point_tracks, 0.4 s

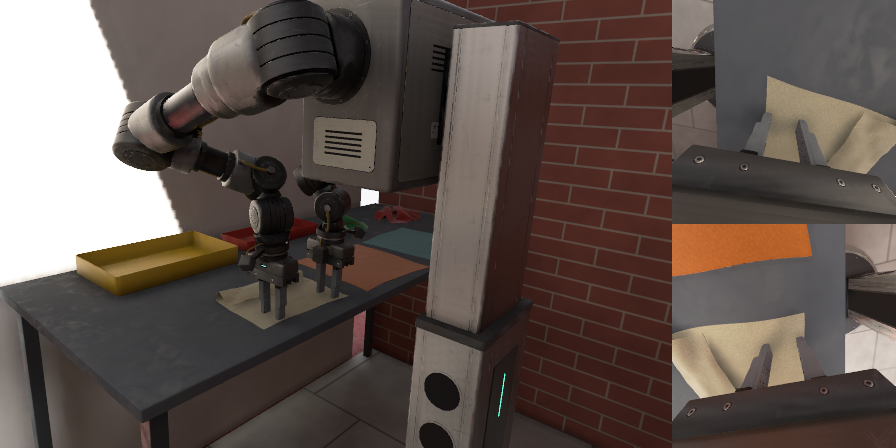R -20 157 1120, -6 97 24, 77 20 -61, 35. L -134 183 1000, -2 96 26, -76 -19 62, 35. Base. Camera 448, 4 -97 -25
0: (329.8, 240.6, 1.091)
1: (318.2, 285.7, 1.137)
2: (335.6, 292.2, 1.103)
10: (271.2, 255.7, 0.969)
11: (263.4, 305.2, 1.017)
12: (280.9, 312.9, 0.983)
base: (0.000, 0.000, 0.000)

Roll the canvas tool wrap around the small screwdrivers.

0: (329.8, 241.2, 1.091)
1: (318.5, 286.2, 1.136)
2: (335.9, 292.7, 1.103)
10: (271.3, 256.5, 0.969)
11: (263.4, 305.8, 1.018)
12: (280.9, 313.6, 0.984)
